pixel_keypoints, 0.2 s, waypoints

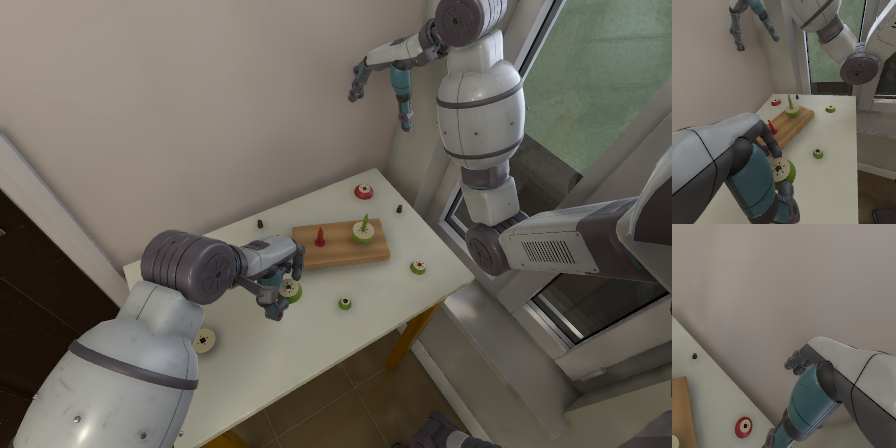R 94 -247 755, -6 60 80, -72 -58 38, 119, tips 21 -14 152, 30 130 154, 6 130 155. L -86 126 660, 18 70 69, -30 71 -63, 26, tips 24 -26 134, 25 -89 135, 9 -56 79. Camera 723, 6 -60 -79

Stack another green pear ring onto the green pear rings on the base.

R553243501569349501519305500 L453506530467581532474563516t501480493i503519493m500501501
